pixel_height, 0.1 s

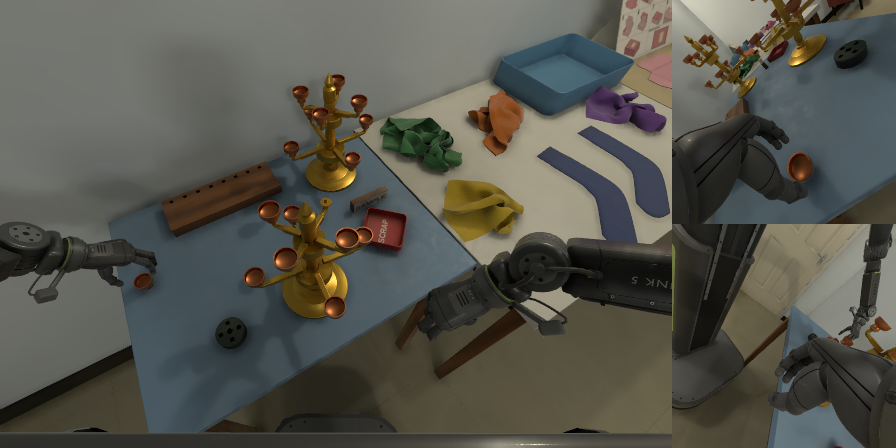R 181 546 167, 0 100 0, -97 0 -26, 20, tips 13 23 105, 20 56 105, 5 56 106, -8 34 55, -18 33 50. L -434 621 306, 0 100 0, -85 0 -52, 54, tips 13 -6 105, 20 -72 105, 5 -72 105, -8 -34 56, -18 -33 50. Base. Head 0 54. Camera 676, 0 81 58, 100 0 0

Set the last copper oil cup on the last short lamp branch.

R440328130500500500501t500500500i500500500m500500500r500500500l500500500 L137276047t500500500i500500500m500500500r500500500l500500500 B500500500 E501500
